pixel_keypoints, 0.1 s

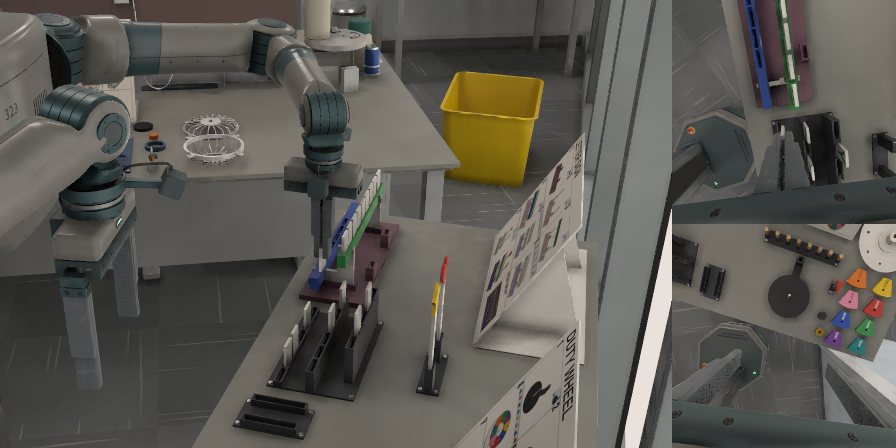R -255 130 1015, -2 89 46, -9 46 -88, 128. L -24 46 1608, -2 89 46, 97 13 -22, 4. Base. Camera 921, 2 -89 -46

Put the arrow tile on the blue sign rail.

R264531500294618500253729500 L489425541493514541483511540 B500500500
